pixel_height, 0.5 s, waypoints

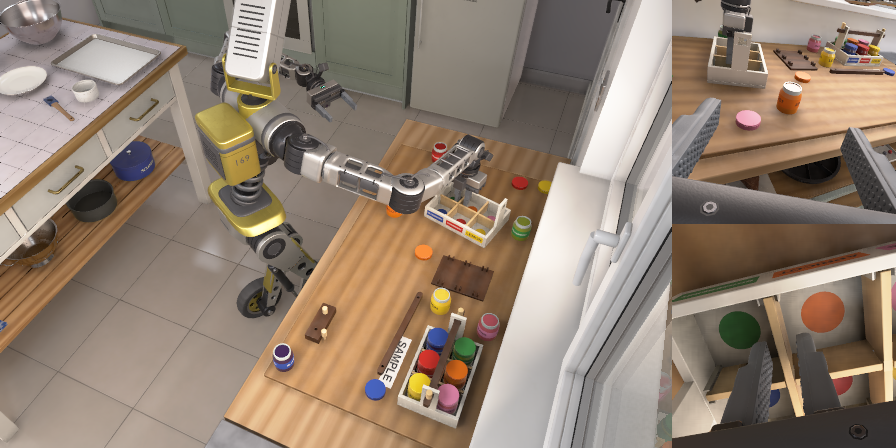R 338 1272 1252, 0 100 0, 77 0 -64, 20. L -29 1125 1522, 59 17 -79, -80 0 -60, 90. Base. Camera 1328, -3 74 67, 100 4 0

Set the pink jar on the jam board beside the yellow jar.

R467191138504551494551 L340111203 B500500500
